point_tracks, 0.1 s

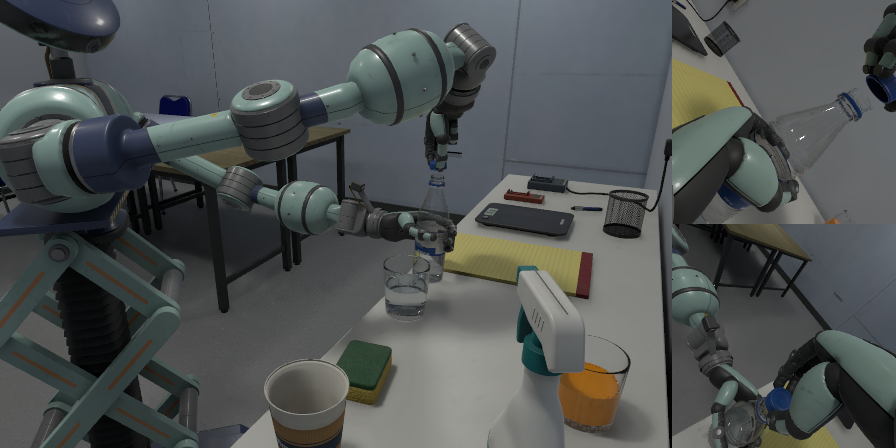R 188 -116 895, 3 94 35, -1 -35 94, 24, tips 16 27 124, 24 65 125, 7 66 124, -10 43 56. L 192 24 917, 32 33 -89, -95 11 -30, 20, tips 17 -34 122, 20 -76 124, 4 -64 124, -13 -70 121. Camera 451, -2 -94 -35
0: (440.3, 93.0, 0.853)
1: (439.7, 162.9, 0.874)
2: (434.6, 157.4, 0.916)
3: (0.016, 0.027, 0.124)
4: (0.024, 0.065, 0.125)
5: (0.007, 0.066, 0.124)
6: (-0.010, 0.043, 0.056)
10: (407.8, 215.6, 1.024)
11: (427.3, 236.9, 0.911)
12: (446.2, 234.4, 0.924)
13: (0.017, -0.034, 0.122)
14: (0.020, -0.076, 0.124)
15: (0.004, -0.064, 0.124)
16: (-0.013, -0.070, 0.121)

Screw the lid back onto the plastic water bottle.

0: (440.8, 100.7, 0.858)
1: (439.1, 169.0, 0.887)
2: (435.8, 165.1, 0.914)
3: (0.018, 0.043, 0.120)
4: (0.022, 0.057, 0.123)
5: (0.005, 0.059, 0.122)
6: (-0.010, 0.042, 0.056)
10: (407.9, 216.0, 1.024)
11: (431.0, 236.9, 0.914)
12: (442.9, 235.3, 0.922)
13: (0.017, -0.053, 0.117)
14: (0.020, -0.069, 0.124)
15: (0.004, -0.060, 0.123)
16: (-0.013, -0.068, 0.121)
